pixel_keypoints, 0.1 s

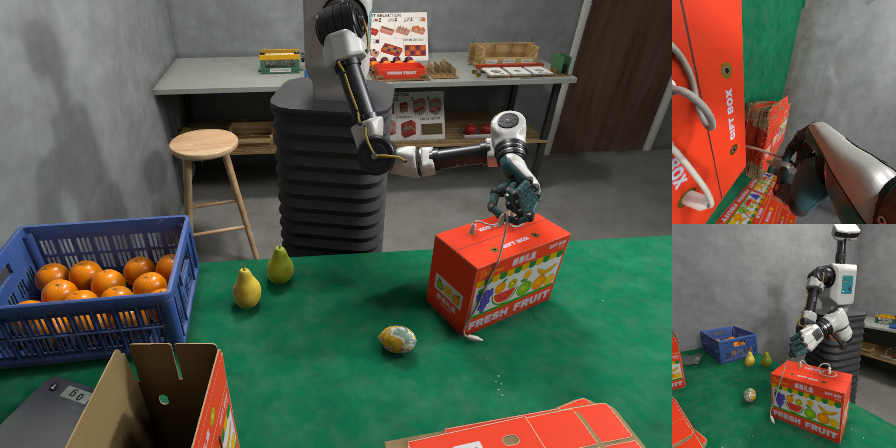R 333 -8 934, -63 75 -18, 66 41 -63, 0, tips 17 35 107, 18 57 108, 7 44 67, -10 41 60, -21 40 54. Base. Camera 781, 0 -84 -55

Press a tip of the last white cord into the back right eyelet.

R695428500659491498666495502t500503499i500498499m500500500r500500500l500500500
